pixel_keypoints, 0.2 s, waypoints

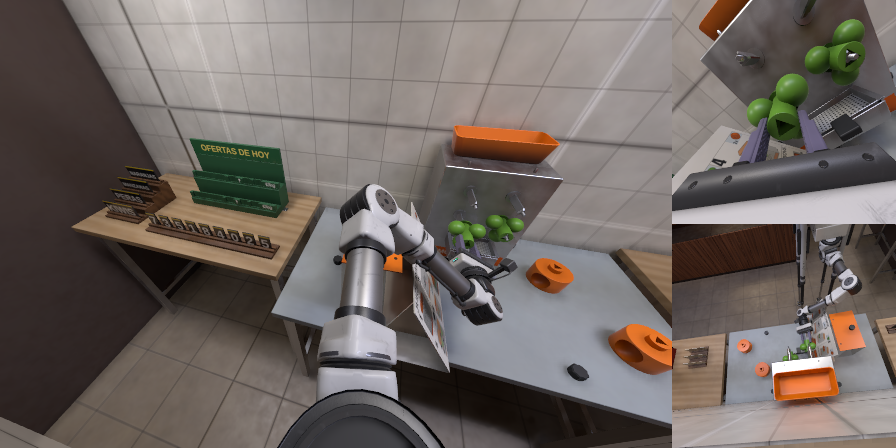R 398 58 686, 27 -62 74, 87 48 9, 39. Base. Camera 717, 0 -76 -65

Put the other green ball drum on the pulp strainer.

R635570503621520503634530502
